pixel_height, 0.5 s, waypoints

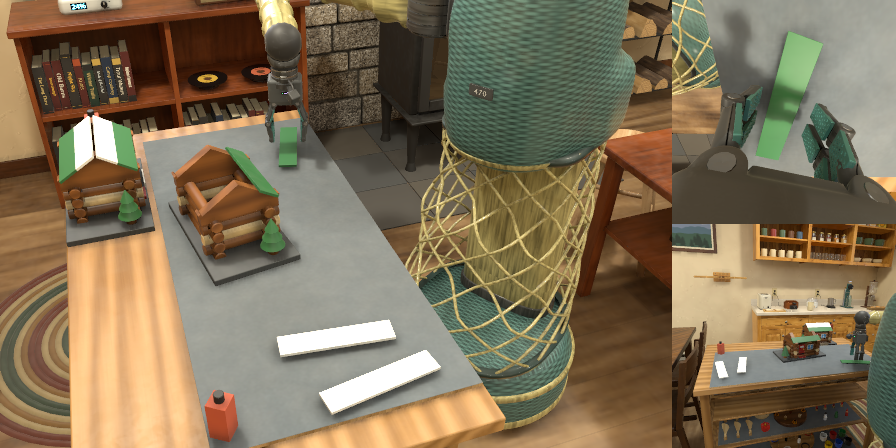R -127 786 1523, 0 100 0, -100 0 -5, 64. Base. Camera 851, 0 57 82, 100 1 0

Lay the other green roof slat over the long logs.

R287143032500500500500 B500500500
